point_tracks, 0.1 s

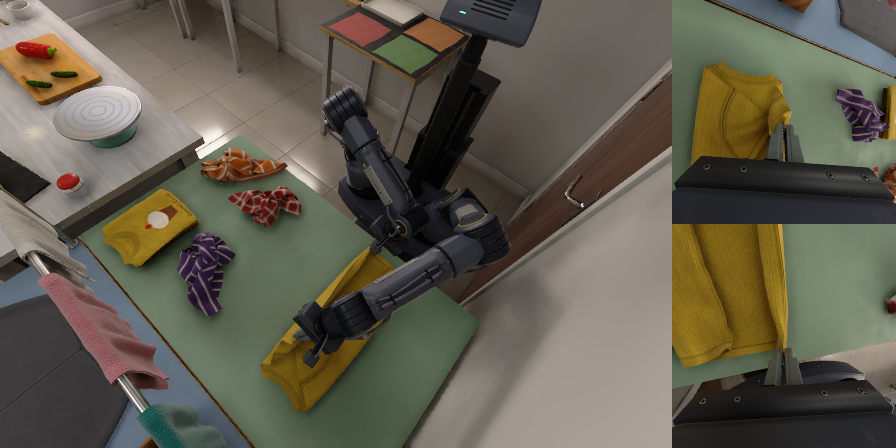R 121 65 991, -29 33 90, -71 -70 3, 3. L -87 269 773, -54 43 72, -67 -74 -6, 3. Base. Camera 1747, 7 -51 -86
0: (391.2, 232.0, 0.883)
1: (376.7, 246.5, 0.990)
2: (371.4, 241.3, 0.991)
10: (324.7, 324.3, 0.687)
11: (295.7, 330.9, 0.773)
12: (302.1, 337.7, 0.774)
base: (0.000, 0.000, 0.000)

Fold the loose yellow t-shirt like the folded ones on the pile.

0: (395.0, 236.8, 0.885)
1: (379.0, 249.9, 0.993)
2: (373.9, 244.6, 0.993)
10: (333.6, 336.3, 0.690)
11: (303.3, 339.9, 0.776)
12: (309.5, 346.2, 0.779)
